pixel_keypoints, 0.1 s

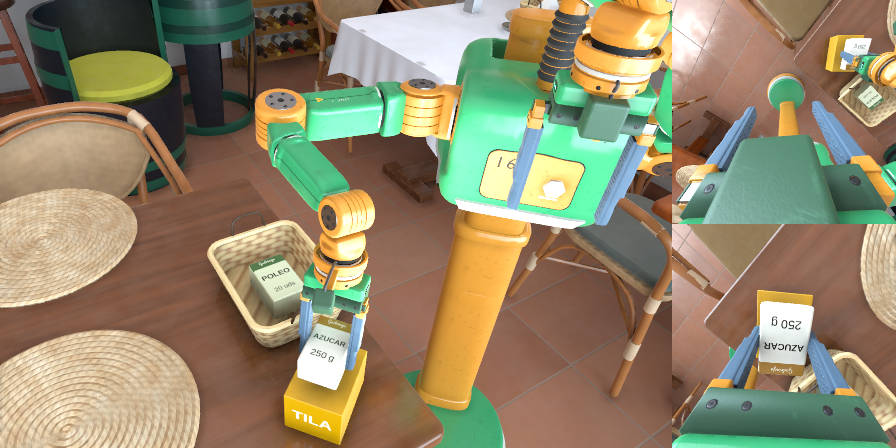R -12 184 728, -11 87 49, -94 -25 23, 59. L 239 -21 545, -4 78 62, -97 -19 17, 80. Camera 724, 4 -78 -62

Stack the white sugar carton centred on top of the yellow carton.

R501591500516703501467679500 L761315500673457499769483500
